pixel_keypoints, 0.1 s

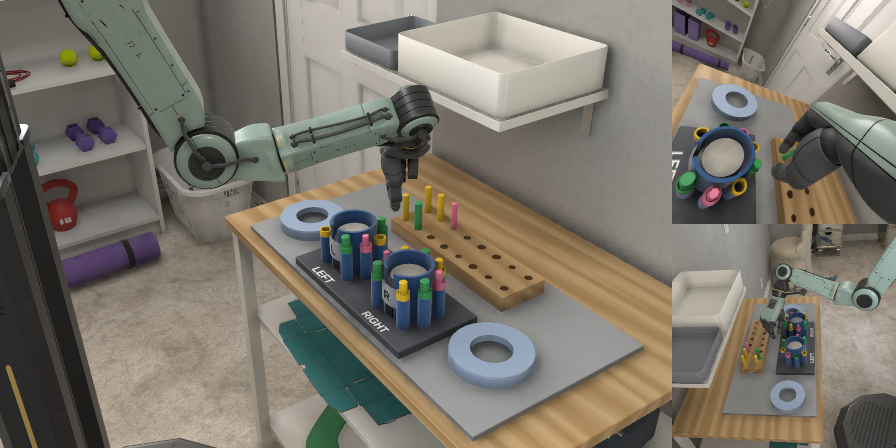R 113 -52 1451, 3 85 52, -2 -52 85, 9, tips 19 37 149, 21 77 150, 9 53 78, -14 51 69. Base. Camera 857, -4 -86 -51

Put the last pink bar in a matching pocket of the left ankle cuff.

R573368512571458510574445513t500499500i499499500m500500506r501498508 B500500500
